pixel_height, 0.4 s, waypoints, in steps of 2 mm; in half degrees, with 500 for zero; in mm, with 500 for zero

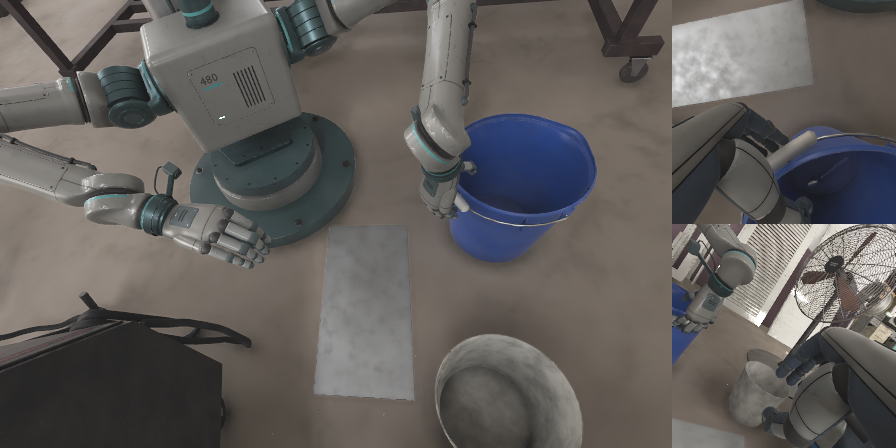R -206 470 285, 54 83 -9, 78 -54 -31, 36, tips 15 22 122, 21 73 123, 4 73 123, -12 74 120, -28 76 107. L 158 570 443, 69 61 39, 56 -79 24, 64, tips 15 -8 122, 21 -87 123, 4 -87 123, -12 -88 120, -28 -88 105. Camera 833, -13 83 55, 99 15 0

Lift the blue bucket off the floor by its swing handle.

R255243182500500500501t500500500i500500500m500501500r500500500 L466164159500500500501t500500500i500500500r500500500l500500500
